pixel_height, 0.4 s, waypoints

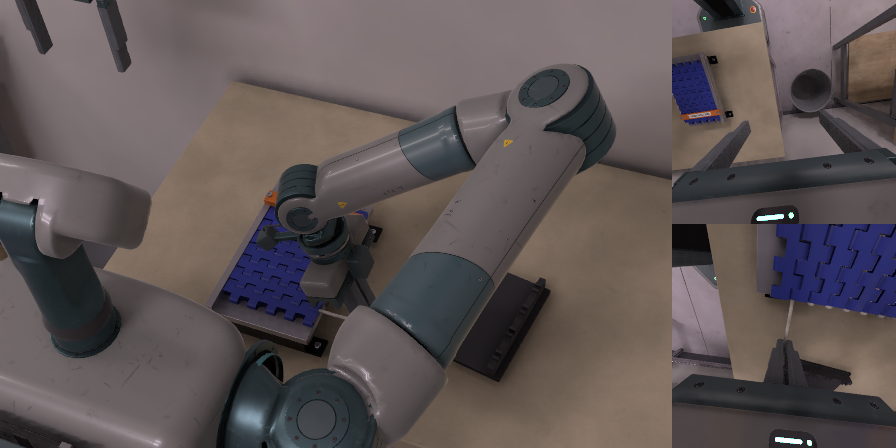R -35 1160 784, 29 95 -12, 37 0 93, 4. L -446 905 1120, 0 100 0, -93 0 38, 128. Base. Camera 1215, -6 76 64, 100 8 0

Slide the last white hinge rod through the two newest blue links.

R349318055500500500497 L082051310500500500500 B500500500
